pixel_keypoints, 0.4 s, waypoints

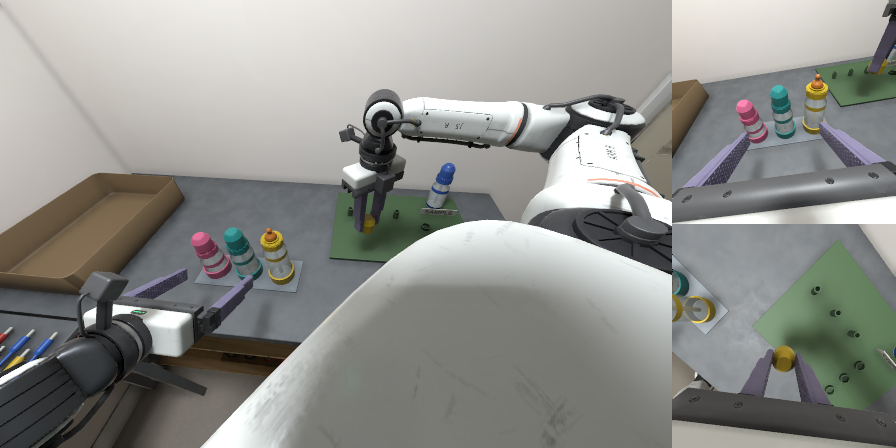R 78 -5 560, 0 69 72, 84 -39 38, 39. L -240 110 440, 10 -18 98, 99 8 -8, 128. Base. Head -47 45. Camera 525, 0 -70 -71

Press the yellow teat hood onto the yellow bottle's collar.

R463415319459493349480481348 L326634501 B500500500 E501500
